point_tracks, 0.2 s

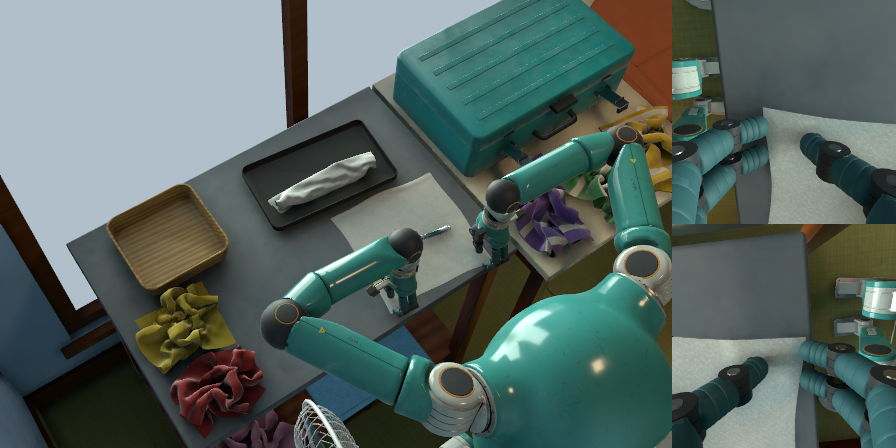R 343 71 1922, -1 55 84, 52 72 -46, 22, tips 0 -20 146, 12 19 147, -12 19 147. L 133 170 1855, -2 54 84, -51 -73 46, 21, tips 0 20 145, 12 -19 146, -12 -18 146. Base. Camera 2466, 2 -52 -85
0: (492.7, 225.5, 1.821)
1: (478.5, 247.2, 1.931)
2: (489.3, 260.5, 1.912)
3: (0.000, -0.020, 0.146)
4: (0.012, 0.019, 0.147)
5: (-0.012, 0.019, 0.147)
10: (399.4, 272.8, 1.754)
11: (389.9, 292.2, 1.865)
12: (400.0, 306.4, 1.846)
13: (0.000, 0.020, 0.145)
14: (0.012, -0.019, 0.146)
15: (-0.012, -0.018, 0.146)
base: (0.000, 0.000, 0.000)

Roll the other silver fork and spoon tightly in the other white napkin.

0: (492.6, 225.9, 1.822)
1: (478.4, 247.5, 1.932)
2: (489.2, 260.8, 1.913)
10: (399.3, 273.1, 1.756)
11: (389.8, 292.5, 1.866)
12: (400.0, 306.8, 1.847)
15: (-0.012, -0.019, 0.147)
